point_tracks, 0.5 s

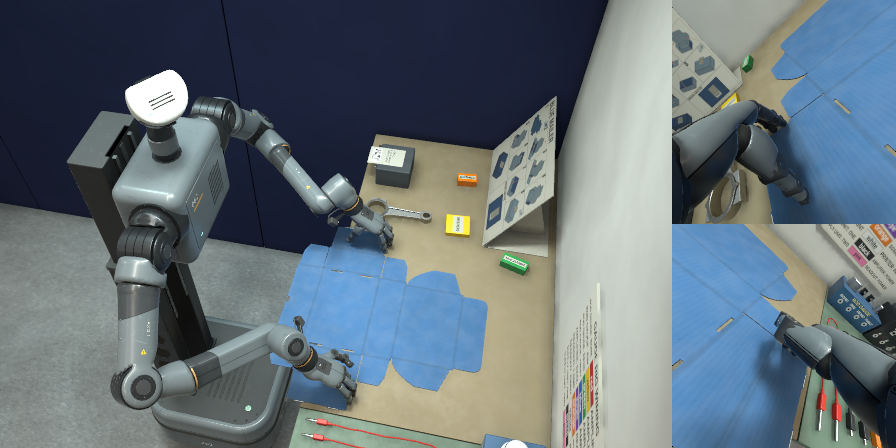R -18 411 1721, -5 63 77, 97 21 -11, 0, tips 58 90 67, 29 106 124, 6 106 124, -18 107 121. L 97 57 2013, -4 63 78, -97 -20 11, 96, tips 17 11 122, 29 -101 125, 6 -103 125, -18 -104 121. Base. Camera 2406, -2 -64 -77
0: (330.2, 360.9, 1.629)
1: (324.2, 382.1, 1.723)
2: (331.7, 383.9, 1.720)
3: (0.058, 0.090, 0.067)
4: (0.029, 0.106, 0.124)
5: (0.006, 0.106, 0.124)
6: (-0.018, 0.107, 0.121)
10: (370.8, 216.7, 1.920)
11: (348.5, 238.1, 2.019)
12: (386.3, 246.1, 2.007)
13: (0.017, 0.011, 0.122)
14: (0.029, -0.101, 0.125)
15: (0.006, -0.103, 0.125)
16: (-0.018, -0.104, 0.121)
base: (0.000, 0.000, 0.000)

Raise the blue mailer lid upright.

0: (334.4, 366.4, 1.567)
1: (331.0, 377.7, 1.675)
2: (338.9, 380.8, 1.671)
4: (0.029, 0.107, 0.123)
5: (0.006, 0.108, 0.125)
10: (356.5, 210.3, 1.920)
11: (338.6, 233.4, 2.020)
12: (372.7, 239.8, 2.004)
13: (0.017, 0.005, 0.123)
14: (0.029, -0.097, 0.124)
15: (0.006, -0.096, 0.125)
16: (-0.017, -0.097, 0.121)
